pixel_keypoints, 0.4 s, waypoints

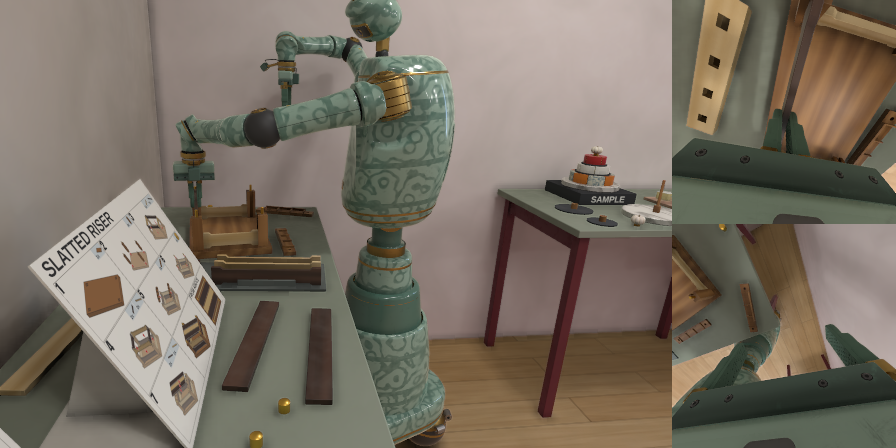R -182 -438 1705, -3 95 32, 1 -32 95, 110. L -412 -62 1356, -5 94 33, 96 -5 29, 7. Base. Camera 485, 4 -95 -31

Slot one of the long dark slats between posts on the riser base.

R450271500 L359434512364493510358493512 B500500500
